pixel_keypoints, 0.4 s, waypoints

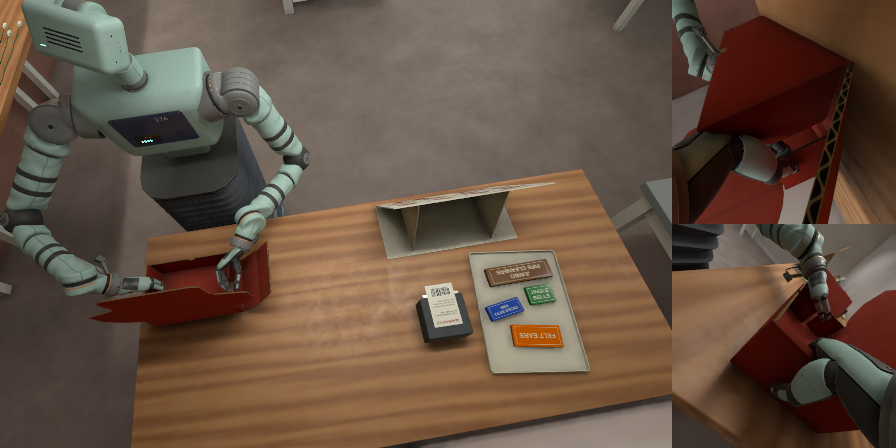R -546 198 1065, 8 43 90, 99 -11 -3, 4, tips 13 36 104, 17 52 104, 4 54 104. L -298 186 1027, 27 96 -2, 94 -26 22, 0, tips 13 -33 104, 17 -42 105, 4 -44 105. Base. Camera 1053, -4 -43 -90

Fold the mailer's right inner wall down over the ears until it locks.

R298580505319597505323597505t504526485i500484493m500493498 L387536506402594503395597503t508472485i500514493m500514491
